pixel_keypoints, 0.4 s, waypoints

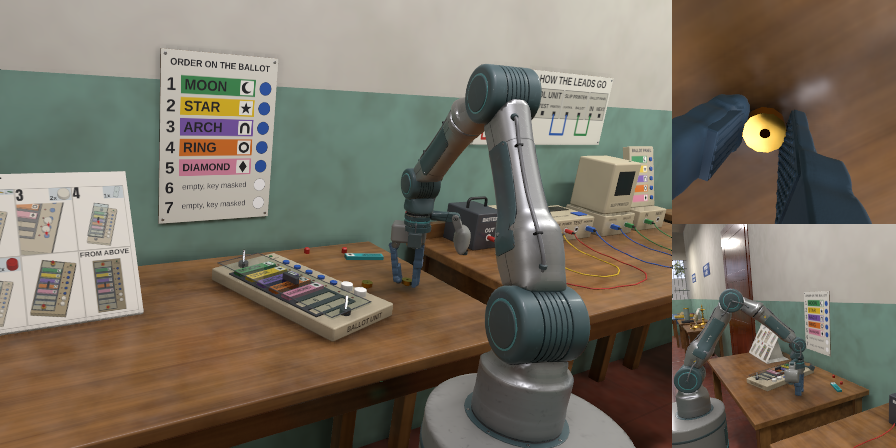R 190 142 1456, -5 96 27, 97 10 -20, 25. Base. Camera 551, 10 -95 -28

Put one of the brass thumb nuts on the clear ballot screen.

R580496490572564491581565495 B500500500
